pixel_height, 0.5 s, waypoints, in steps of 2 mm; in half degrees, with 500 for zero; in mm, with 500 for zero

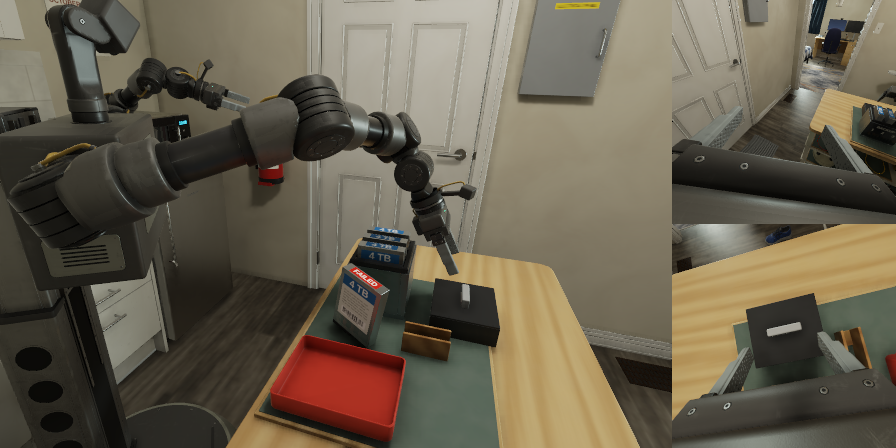R 261 357 694, 46 87 -15, -31 0 -95, 90. L -304 95 1266, 95 29 14, 10 16 -98, 110. Camera 1354, 1 38 93, 100 -3 0

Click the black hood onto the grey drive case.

R453268486500500499500 L243103630
